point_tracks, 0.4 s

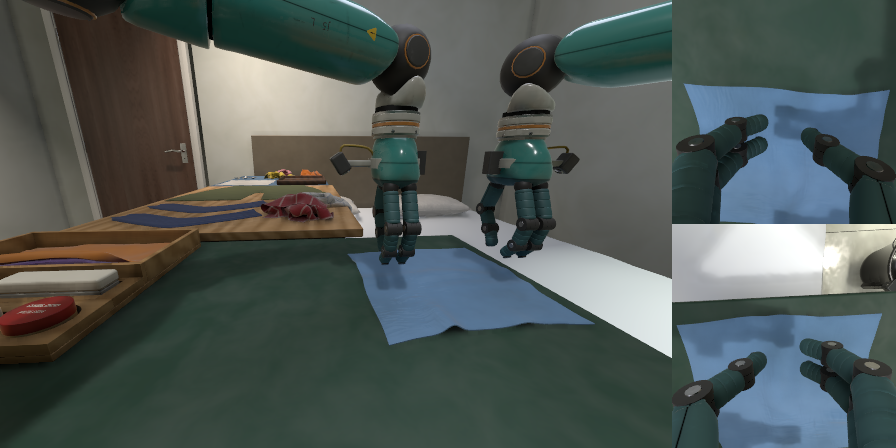R 254 27 385, 0 97 25, 10 25 -96, 30, tips 0 -25 146, 12 22 147, -12 22 146. L 75 33 362, 0 97 25, -11 -25 96, 30, tips 0 24 146, 12 -22 147, -12 -23 147. Base. Head 0 15. Camera 986, 0 -97 -26
0: (516.4, 159.4, 0.355)
1: (491.1, 236.0, 0.409)
2: (515.2, 246.5, 0.361)
3: (0.000, -0.025, 0.146)
4: (0.012, 0.022, 0.147)
5: (-0.012, 0.022, 0.146)
10: (392.3, 159.3, 0.333)
11: (382.3, 240.5, 0.386)
12: (393.1, 252.3, 0.338)
13: (0.000, 0.024, 0.146)
14: (0.012, -0.022, 0.147)
15: (-0.012, -0.023, 0.147)
base: (0.000, 0.000, 0.000)
head: (-0.001, 0.262)

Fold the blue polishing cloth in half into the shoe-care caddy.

0: (511.4, 177.8, 0.365)
1: (487.0, 249.9, 0.420)
2: (509.9, 262.2, 0.372)
3: (0.000, -0.024, 0.146)
4: (0.012, 0.023, 0.147)
5: (-0.012, 0.023, 0.147)
10: (390.5, 179.7, 0.344)
11: (380.9, 255.4, 0.399)
12: (390.9, 269.1, 0.351)
14: (0.012, -0.023, 0.147)
